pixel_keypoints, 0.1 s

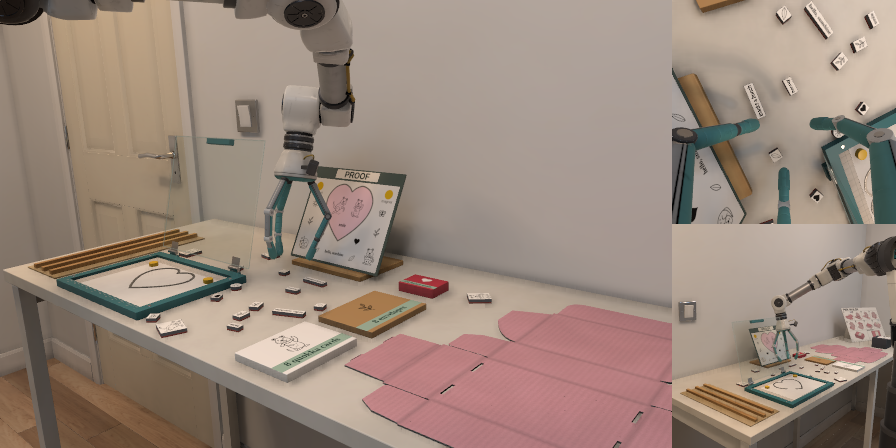R -95 57 1218, -10 99 5, -99 -10 7, 74, tips 0 -42 199, 38 22 199, -39 23 200. Base. Camera 394, -4 -97 -23

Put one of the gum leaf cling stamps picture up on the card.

R451455529464544528428538527t500512500i490494500m511494500
